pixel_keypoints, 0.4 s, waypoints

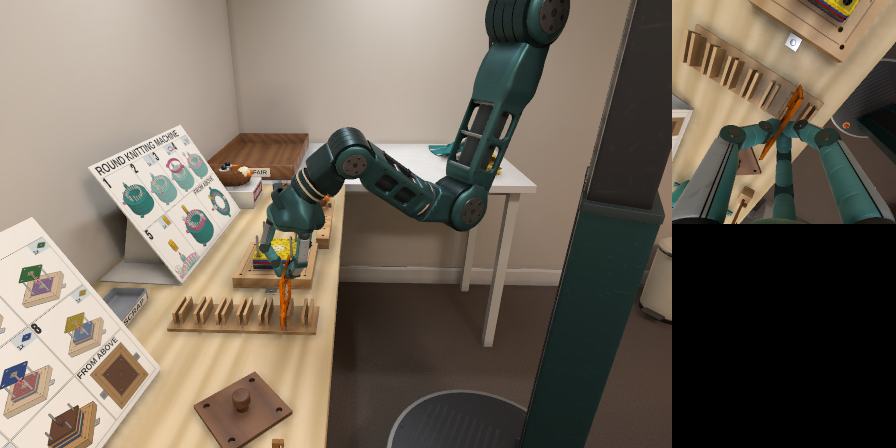R -85 84 761, -16 90 41, 99 17 2, 0, tips 0 -13 153, 5 3 152, -5 3 150. Base. Camera 503, -1 -91 -41

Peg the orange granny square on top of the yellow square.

R459381466432478458466490449t500534475i465480463m533480466 B500500500
